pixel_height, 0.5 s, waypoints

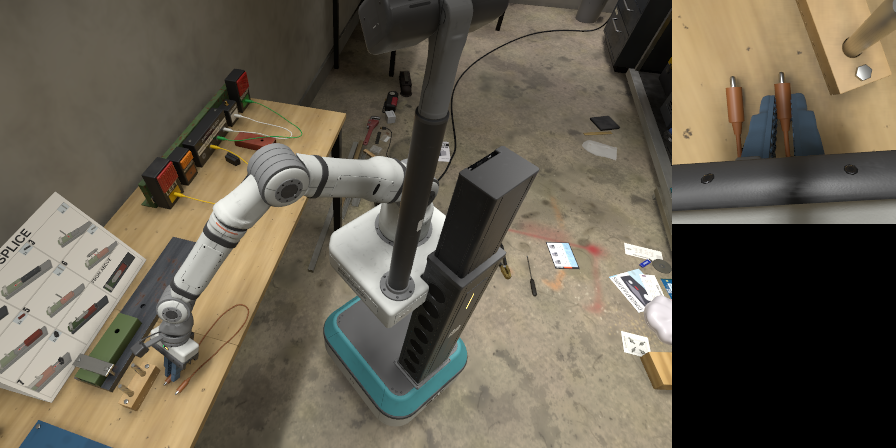R -415 969 328, -25 89 -38, -84 -1 54, 11. Base. Camera 985, -1 77 63, 100 2 0

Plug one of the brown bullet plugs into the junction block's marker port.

R162343114500513500489 B500500500
